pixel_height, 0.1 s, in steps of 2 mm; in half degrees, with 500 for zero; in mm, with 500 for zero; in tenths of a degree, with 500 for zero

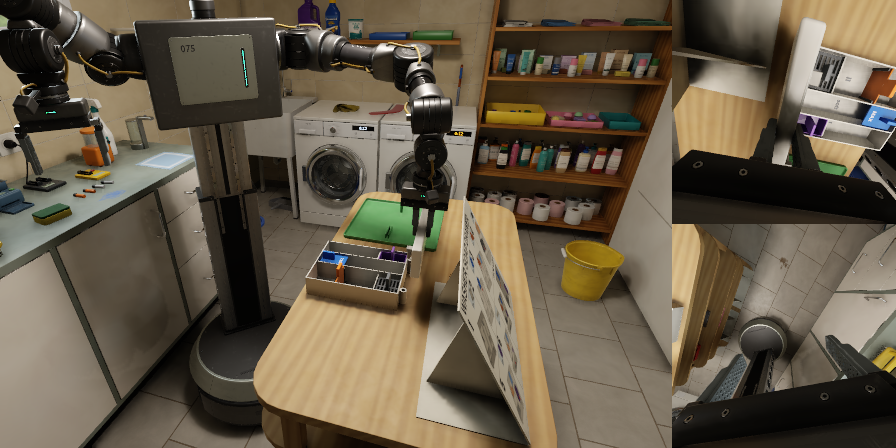R -535 262 747, 0 100 0, -92 0 -40, 110. L 207 490 851, 0 100 0, -96 0 30, 21. Base. Camera 1488, -1 48 88, 100 2 0

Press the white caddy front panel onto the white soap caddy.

R072163613 L419241490500500500479 B500500500
